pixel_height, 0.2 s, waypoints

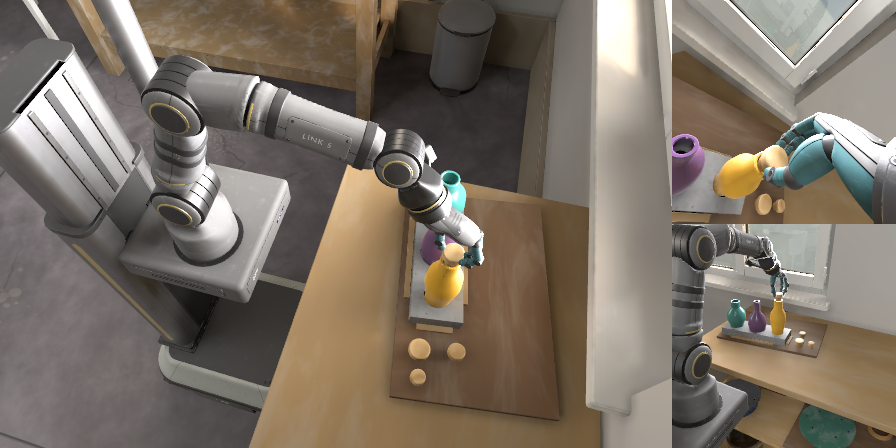R 169 698 374, 2 100 0, 85 -2 -53, 27, tips 13 18 104, 18 58 106, 3 57 105. Base. Camera 925, -3 85 53, 100 4 0

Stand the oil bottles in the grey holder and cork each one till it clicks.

R453251225500500500486t502520495i499487496m500494498 B500500500
